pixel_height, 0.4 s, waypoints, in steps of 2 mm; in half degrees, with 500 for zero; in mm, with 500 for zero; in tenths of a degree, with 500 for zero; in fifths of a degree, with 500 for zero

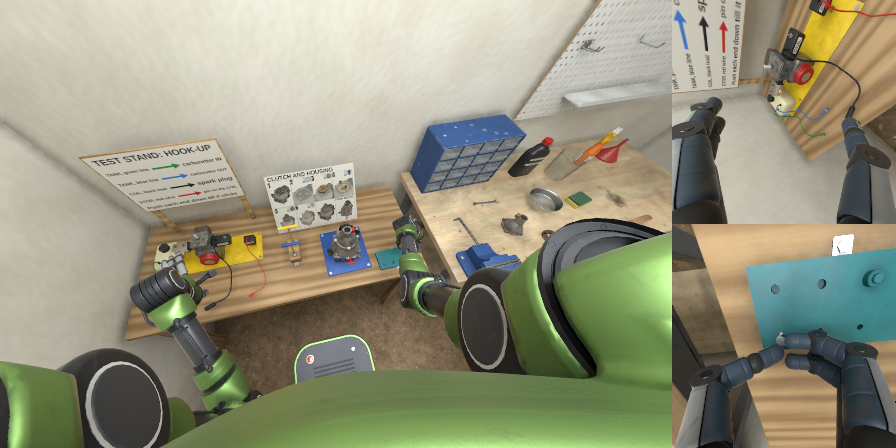R 343 982 480, 0 100 0, -98 0 -22, 0, tips 0 -9 129, 12 9 131, -12 8 130. L -458 685 234, -46 65 61, 39 76 -51, 126, tips 0 75 145, 12 -74 147, -12 -74 147. Base. Head -12 58. Camera 1834, 0 85 53, 100 0 0

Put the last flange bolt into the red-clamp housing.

R407243440t500502499i500498499m500500500 L190275574500500500500 B500500500
